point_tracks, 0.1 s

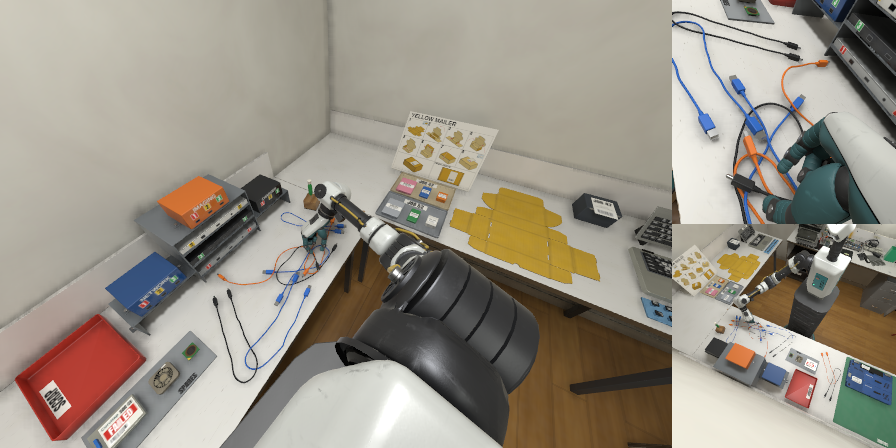R -72 92 815, 10 83 55, -97 21 -14, 13, tips 15 27 125, 15 67 125, 7 43 74, -10 40 66, -22 39 60. Base. Head -50 48. Camera 748, 0 -67 -75
0: (309.9, 220.9, 0.749)
1: (319.7, 247.4, 0.817)
2: (310.8, 249.5, 0.812)
3: (0.015, 0.027, 0.125)
4: (0.015, 0.067, 0.125)
5: (0.007, 0.043, 0.074)
6: (-0.010, 0.040, 0.066)
7: (-0.022, 0.039, 0.060)
base: (0.000, 0.000, 0.000)
head: (-0.871, 0.838)

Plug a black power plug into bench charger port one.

0: (310.7, 222.9, 0.751)
1: (319.8, 249.0, 0.821)
2: (310.9, 251.3, 0.815)
4: (0.016, 0.067, 0.125)
5: (0.007, 0.043, 0.075)
7: (-0.021, 0.039, 0.060)
head: (-0.868, 0.839)
